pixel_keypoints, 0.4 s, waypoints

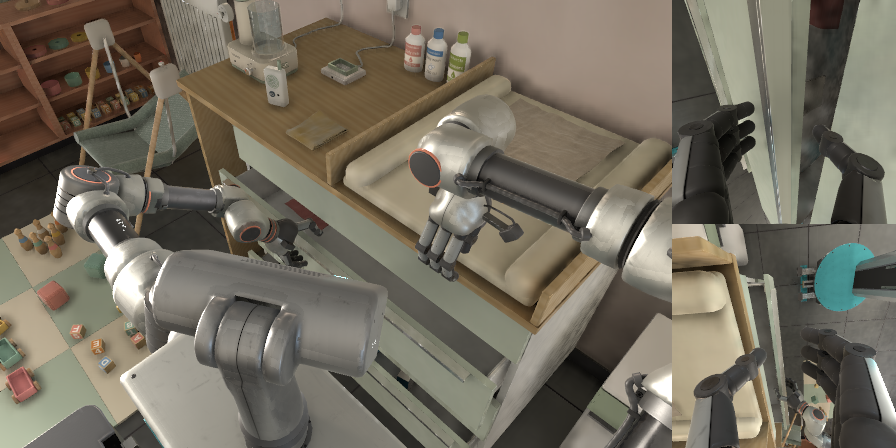R 186 49 795, 4 71 71, -74 50 -46, 40, tips 0 -30 145, 23 27 146, 0 27 146, -23 27 146. L -75 56 1325, 56 25 79, 60 -78 -18, 67, tips 0 43 145, 23 -42 147, 0 -42 147, -23 -42 147. Base. Camera 1639, -4 -71 -71

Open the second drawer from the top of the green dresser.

R626461500628529502603561499t500500500i500500500m500500500r500500500 L436527504477522504455563504t500501500i500500500m500500500r500500500
